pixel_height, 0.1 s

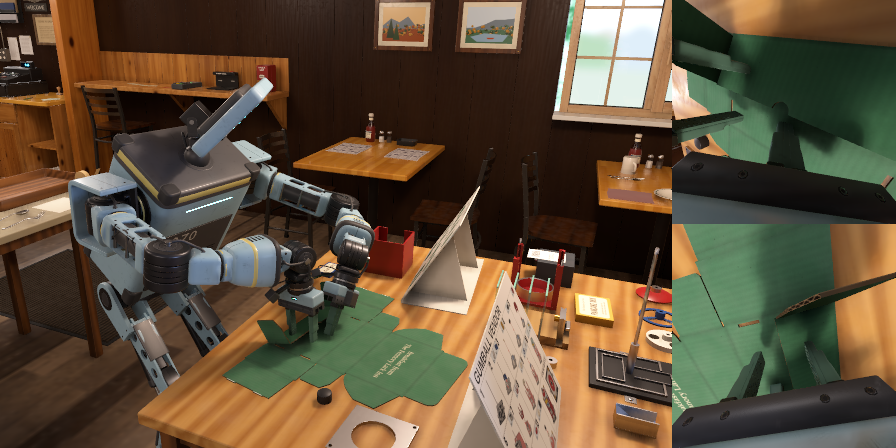R -74 727 1194, 5 100 -4, -82 6 57, 56. L -7 744 1237, -29 85 -43, 50 52 69, 0. Base. Camera 759, 0 34 94, 100 -1 0

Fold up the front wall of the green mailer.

R302337020499501499499 L328335000503500500500 B500500500
